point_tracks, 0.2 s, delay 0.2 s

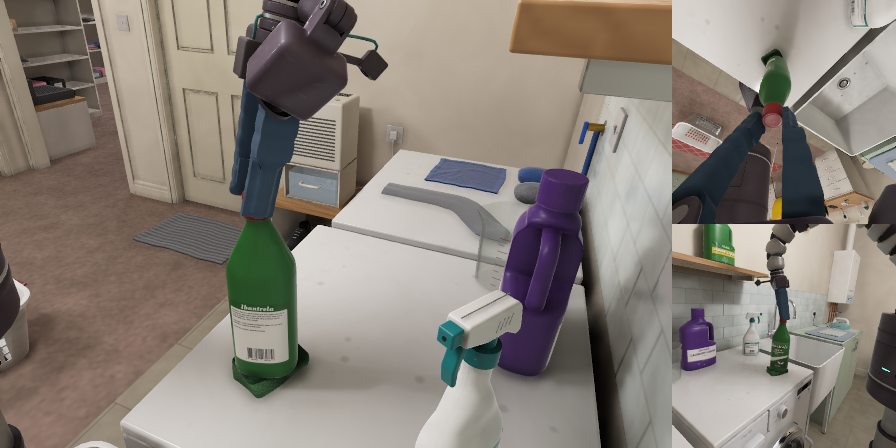R -90 -22 506, -25 89 37, 43 45 -79, 34. Camera 500, 3 -88 -47
0: (277.2, 97.7, 0.461)
1: (249.1, 194.2, 0.527)
2: (262.7, 214.0, 0.485)

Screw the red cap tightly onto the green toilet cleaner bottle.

0: (277.1, 99.1, 0.469)
1: (253.5, 202.5, 0.515)
2: (261.9, 209.0, 0.501)
